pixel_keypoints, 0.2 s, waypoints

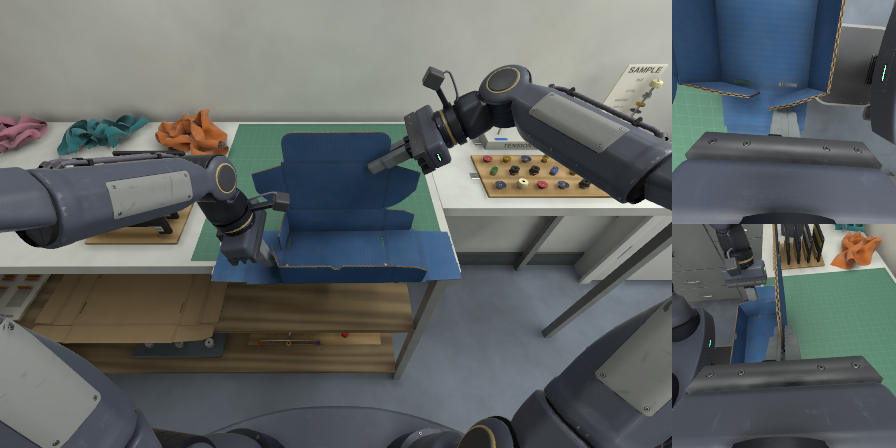R 71 -107 577, -82 36 44, 1 -77 64, 3. L -136 71 636, 25 62 75, -1 77 -63, 0. Base. Head 0 49. Camera 1378, 0 -66 -75

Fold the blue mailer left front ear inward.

R601366506538419508537409502 L423493507448557504450541510 B500500500
